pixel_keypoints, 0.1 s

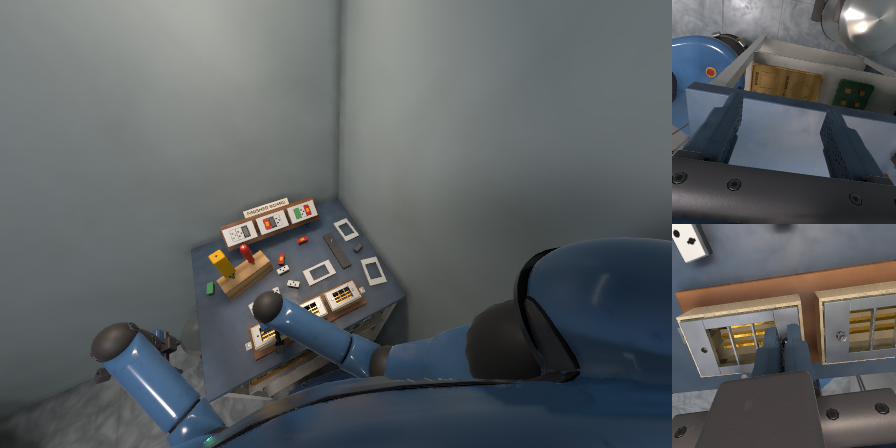R -183 324 743, -7 53 84, 88 -37 31, 8. L -472 393 656, 0 63 78, -44 -70 56, 72. Base. Camera 851, 0 -63 -78

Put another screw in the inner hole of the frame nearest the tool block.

R439634504438649501450640506 L313687500339675500340723500 B500500500
